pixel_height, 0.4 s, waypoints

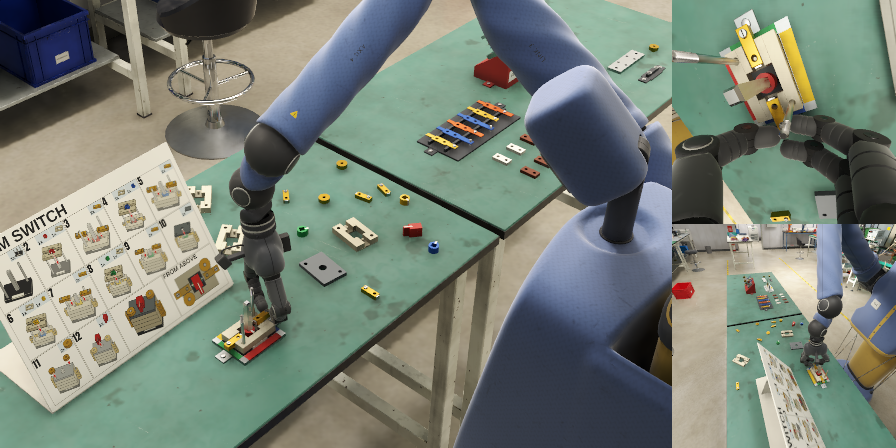R -116 1208 1283, 10 99 -10, -37 13 92, 2, tips 0 -15 159, 15 13 161, -15 7 159. Base. Camera 1236, 0 62 79, 100 0 0

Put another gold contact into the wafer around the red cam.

R273313024504500505498t500503498i500494497m500500499 B500500500
